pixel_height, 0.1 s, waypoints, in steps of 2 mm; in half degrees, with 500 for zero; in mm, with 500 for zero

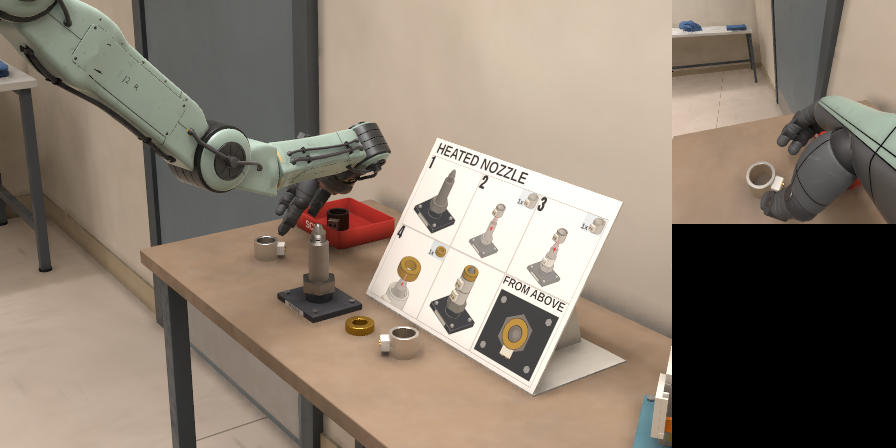R -100 631 1759, -58 82 1, 0 -1 100, 64, tips 19 14 148, 31 98 150, 8 97 150, -13 49 80. Camera 1561, 0 34 94, 100 1 0

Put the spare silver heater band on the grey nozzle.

R285217466500501500501t500500501i500500500m500500500r500500499
